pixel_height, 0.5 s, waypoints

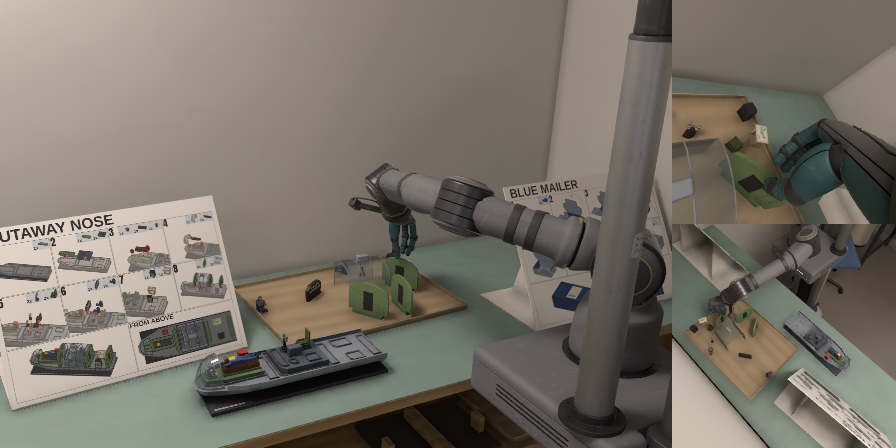R 158 618 1521, 0 100 0, 58 0 82, 17, tips 13 25 104, 17 54 105, 3 54 105. Base. Camera 710, 1 34 94, 100 -2 0

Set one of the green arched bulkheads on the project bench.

R400261066500500500491t500504500i500495500m500495500 B500500500
